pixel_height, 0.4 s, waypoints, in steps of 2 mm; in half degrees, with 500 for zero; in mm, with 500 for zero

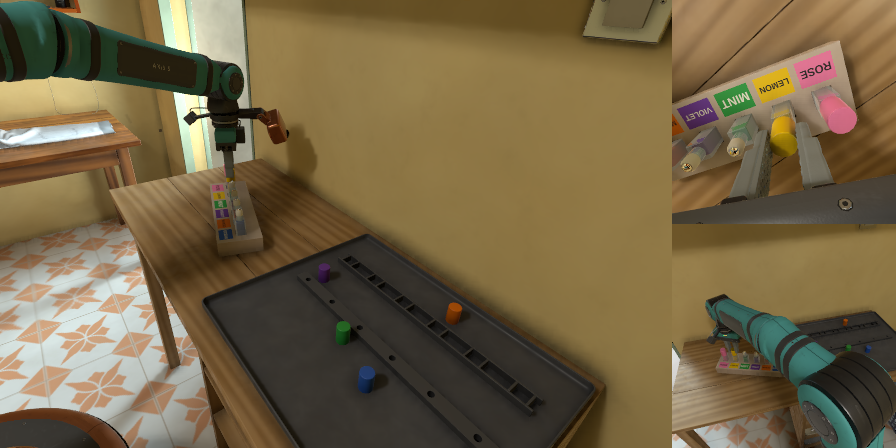R -259 399 921, 0 100 0, -20 0 98, 23. Camera 1278, 2 51 86, 100 -5 0

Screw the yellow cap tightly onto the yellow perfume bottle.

R229170439500621500495
